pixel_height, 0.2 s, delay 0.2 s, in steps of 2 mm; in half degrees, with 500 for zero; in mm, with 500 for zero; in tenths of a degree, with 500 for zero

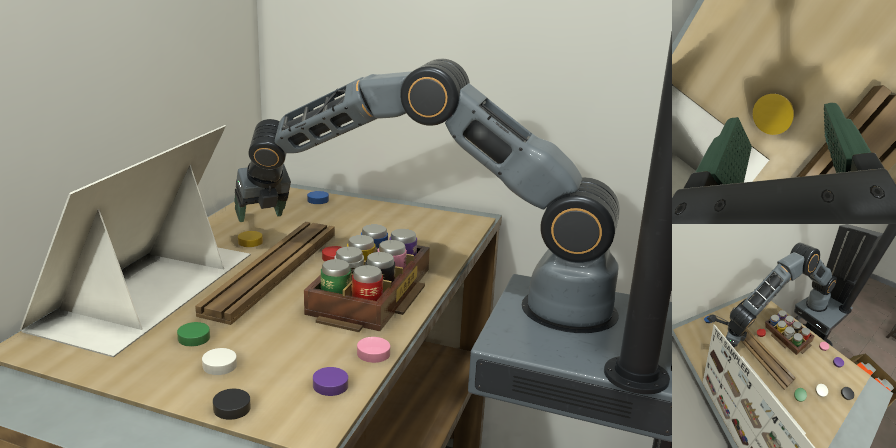R -160 558 1457, -19 86 47, 93 0 38, 70. Base. Camera 1444, 0 38 93, 100 0 0

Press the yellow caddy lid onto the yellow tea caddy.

R247215433503494502500 B500500500
